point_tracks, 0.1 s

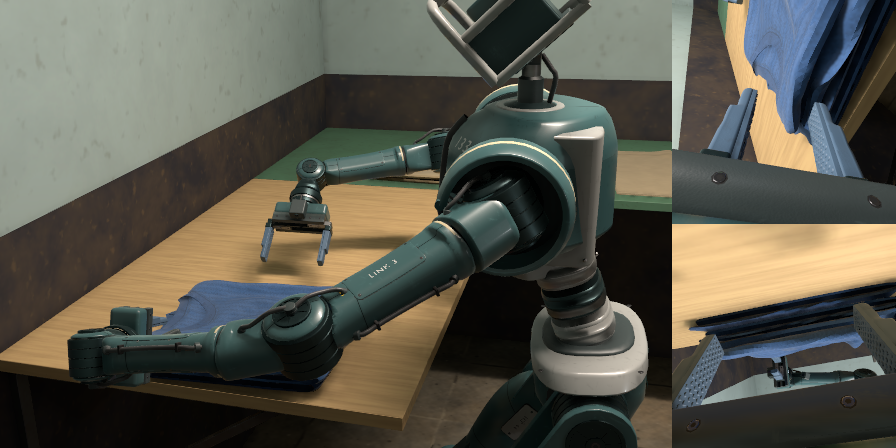R -89 67 1712, -17 83 -54, 97 6 -22, 108. L -281 180 1324, 21 2 98, -4 100 -1, 44. Base. Camera 1489, -3 -94 -33
0: (302.7, 207.7, 1.777)
1: (261.5, 253.7, 1.726)
2: (322.0, 257.9, 1.698)
10: (121.9, 346.8, 1.207)
11: (155.9, 357.9, 1.323)
12: (157.7, 317.3, 1.324)
base: (0.000, 0.000, 0.000)

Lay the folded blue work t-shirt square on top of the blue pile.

10: (127.0, 345.0, 1.193)
11: (161.1, 356.3, 1.309)
12: (163.0, 315.3, 1.310)
